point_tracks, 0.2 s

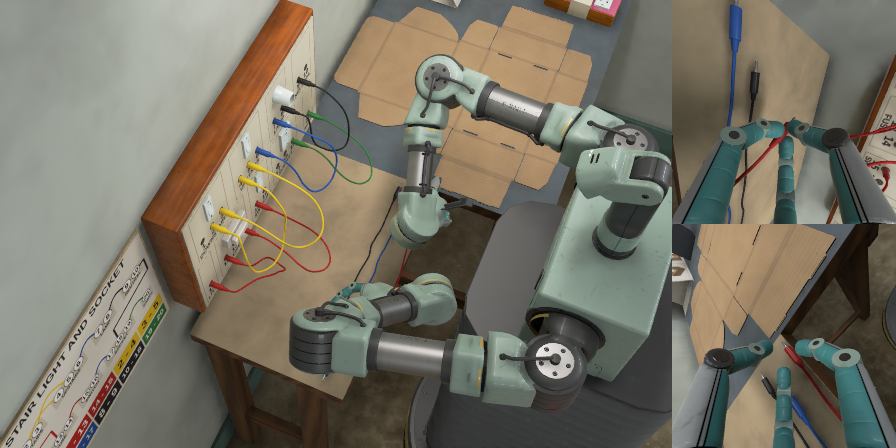R 210 -53 1889, 25 -23 94, -25 92 29, 31, tips 0 -23 147, 21 12 147, -21 12 147. L -1 172 1736, -76 15 64, -64 3 -77, 7, tips 0 13 147, 10 -3 143, -11 -3 144. Base. Camera 1660, 0 -49 -87
0: (422.9, 210.9, 1.776)
1: (434.7, 187.9, 1.882)
2: (428.2, 209.8, 1.897)
3: (0.000, -0.023, 0.147)
4: (0.021, 0.012, 0.147)
5: (-0.021, 0.012, 0.147)
10: (381.7, 303.7, 1.660)
11: (330.0, 309.6, 1.726)
12: (338.7, 308.2, 1.747)
13: (0.000, 0.013, 0.147)
14: (0.010, -0.003, 0.143)
15: (-0.011, -0.003, 0.144)
base: (0.000, 0.000, 0.000)

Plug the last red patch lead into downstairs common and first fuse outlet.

0: (421.8, 205.9, 1.785)
1: (433.0, 189.6, 1.895)
2: (427.1, 207.9, 1.904)
3: (0.000, -0.019, 0.147)
4: (0.016, 0.010, 0.147)
5: (-0.017, 0.010, 0.147)
10: (381.8, 303.7, 1.660)
11: (331.2, 309.4, 1.729)
12: (337.6, 308.3, 1.744)
14: (0.000, -0.001, 0.138)
15: (-0.002, -0.002, 0.139)
